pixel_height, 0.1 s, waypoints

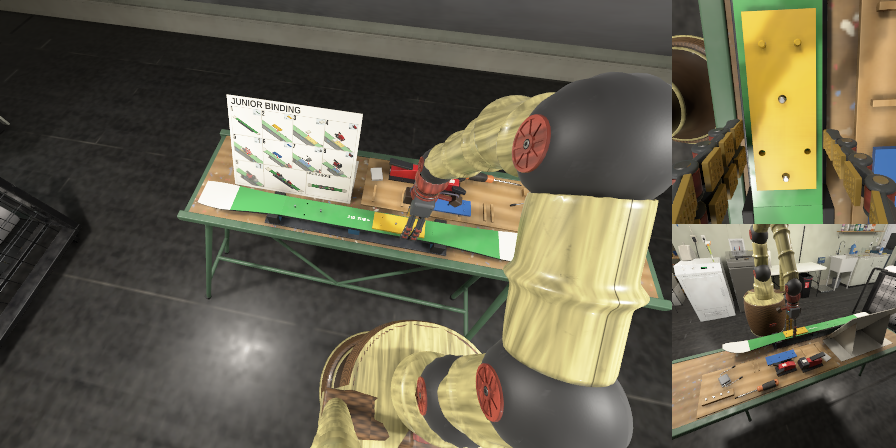R 226 793 410, -1 100 -1, 20 1 98, 72. Base. Camera 874, 0 89 46, 100 0 0

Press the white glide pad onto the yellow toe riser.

R409213118500500499500 B500500500
